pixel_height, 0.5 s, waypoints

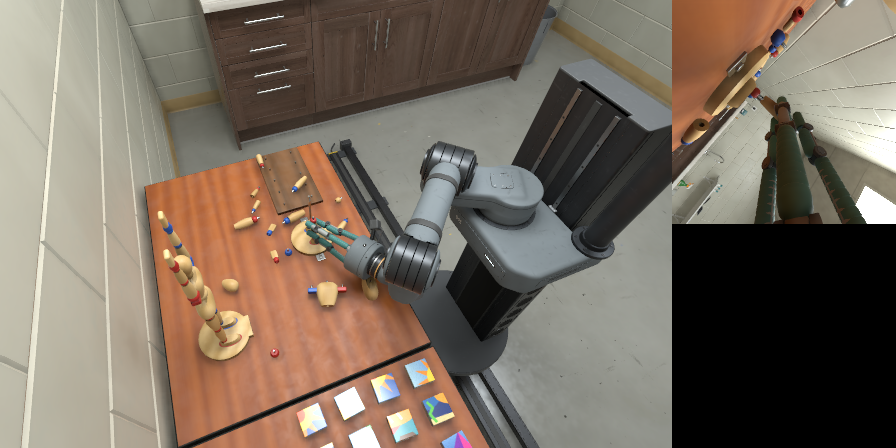R -58 829 624, -79 6 61, -61 -3 -79, 28. Base. Camera 920, 0 79 61, 100 0 0

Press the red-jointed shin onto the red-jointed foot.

R312227087500500499472
